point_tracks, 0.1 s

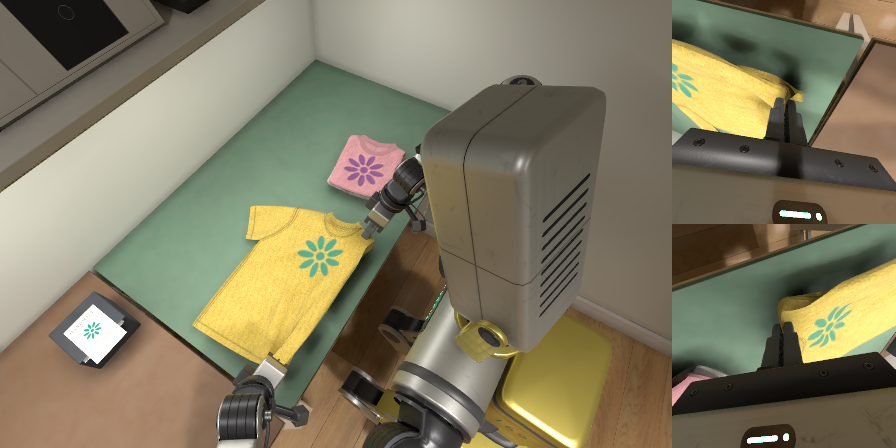R 80 23 870, -38 60 71, -49 52 -70, 3. L -139 305 708, -1 10 99, -58 81 -9, 3. Base. Camera 1595, -2 -51 -86
0: (389.6, 202.0, 0.785)
1: (368.3, 229.6, 0.878)
2: (364.6, 234.4, 0.862)
10: (255.2, 392.5, 0.588)
11: (265.0, 374.3, 0.707)
12: (271.6, 365.1, 0.709)
base: (0.000, 0.000, 0.000)

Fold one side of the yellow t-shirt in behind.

0: (389.9, 203.4, 0.789)
1: (371.1, 232.6, 0.881)
2: (367.4, 237.1, 0.865)
10: (256.5, 393.8, 0.591)
11: (269.2, 377.6, 0.709)
12: (275.3, 368.5, 0.711)
